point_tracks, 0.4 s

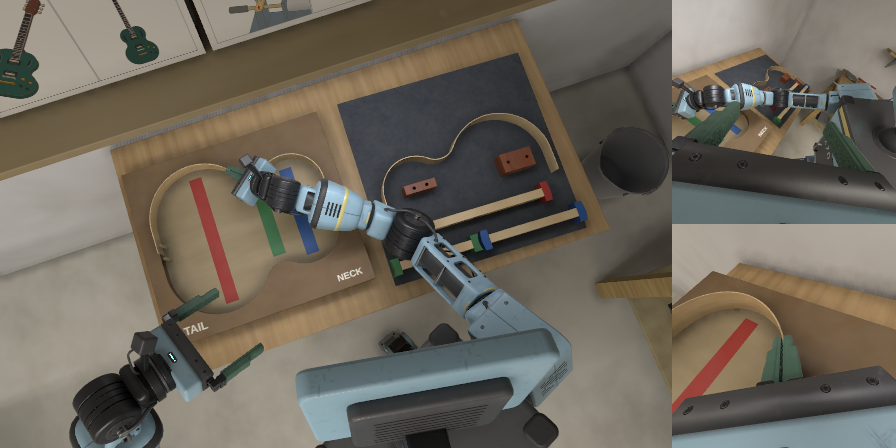R -269 -135 1253, -71 -31 63, 50 -85 15, 1. L -165 158 778, 73 -47 51, 66 67 -34, 110. Base. Camera 1271, 0 -17 -99
0: (259.0, 182.6, 1.177)
1: (228.5, 174.0, 1.251)
2: (232.8, 167.2, 1.254)
10: (164.6, 368.0, 0.718)
11: (256.9, 352.5, 0.756)
12: (208.9, 292.9, 0.801)
base: (0.000, 0.000, 0.000)

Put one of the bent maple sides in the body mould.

0: (259.2, 182.1, 1.180)
1: (227.4, 175.7, 1.254)
2: (234.4, 164.7, 1.259)
10: (164.4, 367.7, 0.718)
11: (256.8, 352.2, 0.756)
12: (208.8, 292.6, 0.801)
